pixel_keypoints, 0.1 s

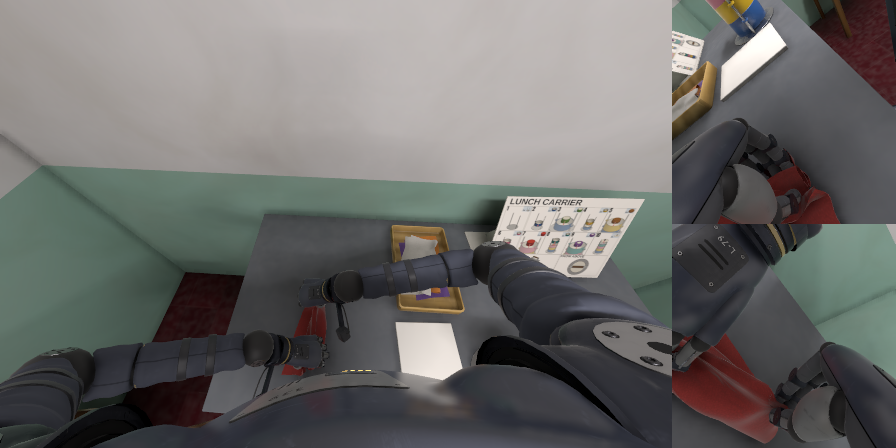R -64 241 695, 4 41 91, -100 4 3, 0, tips 14 38 125, 20 53 126, 4 50 126, -12 47 122, -27 49 110. L -71 404 658, 2 58 81, -100 3 0, 16, tips 15 -32 123, 21 -61 124, 4 -64 125, -13 -63 121, -28 -65 110. Base. Head -9 54. Camera 784, 0 -58 -81

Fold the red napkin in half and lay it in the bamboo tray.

R471608502481614501474614501t503521492i500488496m500494498r500500500l500500500 L469697505465703504483703504t500509501i500490501m500494501r500492500l501492500 B500500500 E500499
